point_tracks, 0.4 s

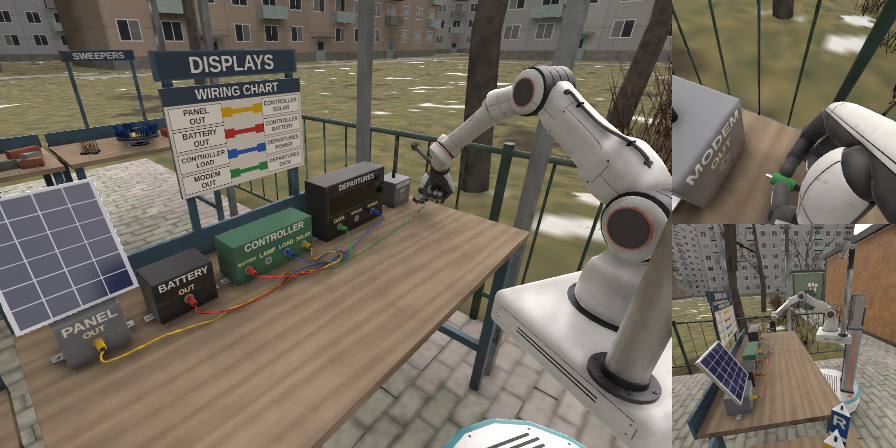R 333 -82 1423, -41 76 51, 67 -13 73, 0, tips 26 50 155, 26 80 157, 9 64 89, -15 61 79, -31 60 72. Base. Camera 594, -1 -90 -44
0: (434.9, 177.7, 1.362)
1: (417.0, 202.6, 1.415)
2: (419.6, 202.2, 1.430)
3: (0.026, 0.050, 0.155)
4: (0.026, 0.080, 0.157)
5: (0.009, 0.064, 0.089)
6: (-0.015, 0.061, 0.079)
7: (-0.031, 0.060, 0.072)
base: (0.000, 0.000, 0.000)

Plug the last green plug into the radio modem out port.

0: (427.1, 176.1, 1.378)
1: (409.7, 200.7, 1.433)
2: (412.3, 200.3, 1.447)
3: (0.026, 0.055, 0.153)
4: (0.026, 0.076, 0.155)
5: (0.009, 0.064, 0.090)
6: (-0.015, 0.062, 0.079)
